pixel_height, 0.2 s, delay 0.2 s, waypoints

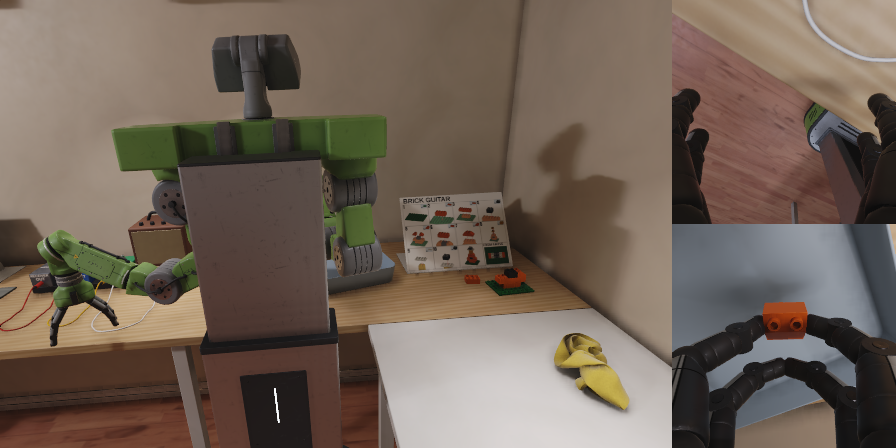R -97 540 1314, 2 99 11, -98 -1 21, 24, tips 19 -19 146, 18 21 146, -18 5 140, -18 -5 140. L -744 609 910, 0 100 0, 82 0 58, 126, tips 18 74 147, 18 -74 147, -18 -74 147, -18 74 147. Base. Camera 673, -1 33 94, 100 4 0

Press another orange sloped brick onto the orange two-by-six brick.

R347239132501504500486t500534481i500451469m500472480r500528480 L084327064500500500500 B501500500
